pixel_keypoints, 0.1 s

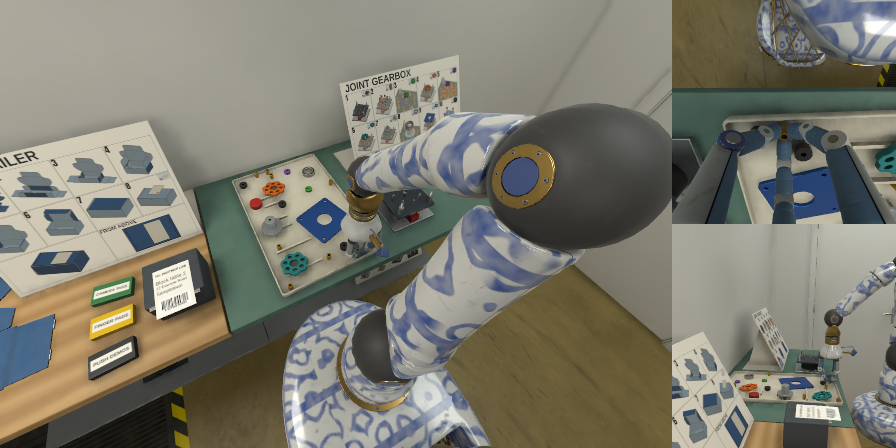R 58 65 688, 0 61 80, -100 -5 4, 8, tips 0 -12 146, 11 6 146, -10 6 146. Base. Camera 613, 0 -60 -80

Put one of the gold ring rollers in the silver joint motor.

R525487484526531486518532486t500504499i495498498m504498498
